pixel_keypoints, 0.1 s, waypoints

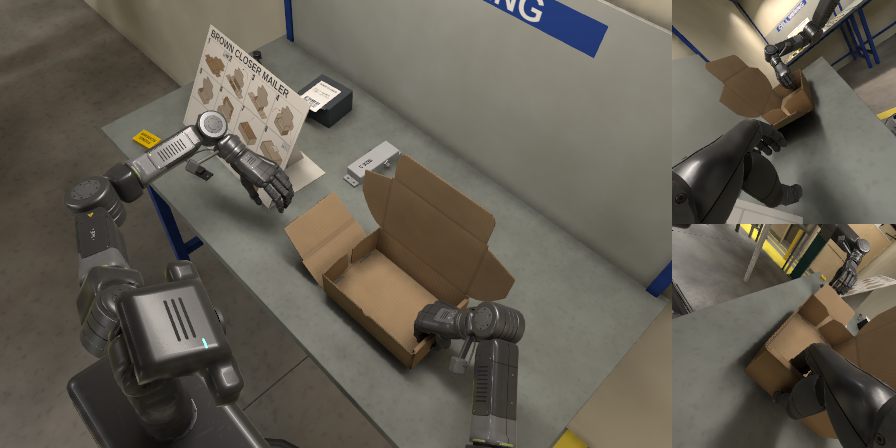R 196 252 1156, 0 60 80, -80 -48 36, 3, tips 15 34 124, 20 53 125, 4 51 125, -13 49 121, -28 50 109. L -160 -49 1315, 26 70 66, -81 -21 55, 60, tips 15 -9 125, 21 -84 126, 4 -84 125, -13 -85 121, -28 -87 109. Base. Camera 1107, 0 -60 -80

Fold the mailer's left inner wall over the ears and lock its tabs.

R598640507593682506586675504t499538479i499476487m500494497r501495497l500501500 L422435521426484521453495519t500500500i500500500m500500500r500501500l500500500 B500500500
